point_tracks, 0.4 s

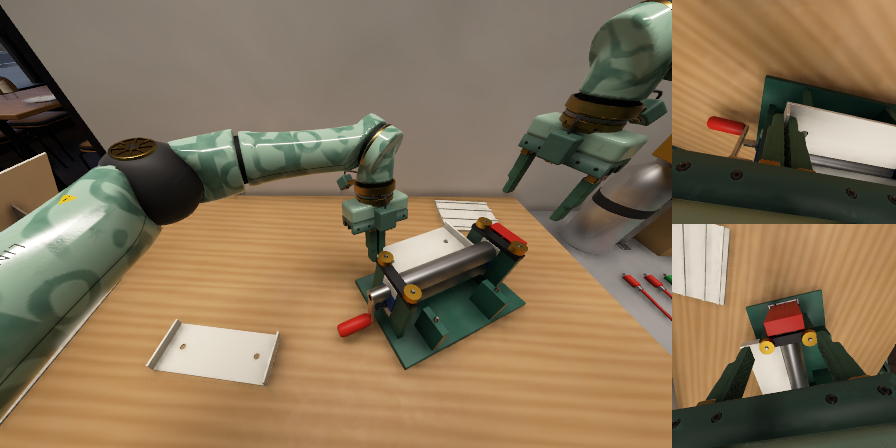R 336 -44 381, 0 74 68, 40 62 -68, 74. L 80 59 451, 10 87 48, 92 -26 29, 3. Base. Head 1 42. Camera 446, 0 -74 -67
0: (586.5, 124.1, 0.299)
1: (507.6, 183.4, 0.412)
2: (562.9, 213.6, 0.349)
10: (373.6, 197.3, 0.393)
11: (379.7, 250.8, 0.454)
12: (369.6, 254.2, 0.448)
base: (0.000, 0.000, 0.000)
head: (0.012, 0.737)

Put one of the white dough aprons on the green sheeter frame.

0: (586.5, 124.1, 0.299)
1: (507.6, 183.4, 0.412)
2: (562.8, 213.6, 0.349)
10: (373.0, 197.3, 0.395)
11: (381.5, 250.0, 0.457)
12: (366.7, 255.1, 0.447)
